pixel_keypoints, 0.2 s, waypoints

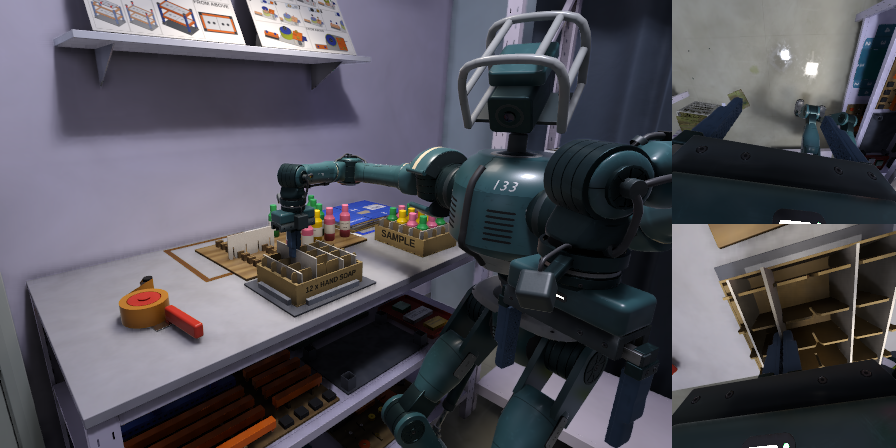R -112 76 1113, 0 95 30, 75 -20 63, 2. L 216 161 406, -1 96 29, -46 -26 85, 110. Base. Camera 512, 0 -96 -29

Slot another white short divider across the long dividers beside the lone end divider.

R457489507456552509460550504 L736576501663691501784811501 B500500500
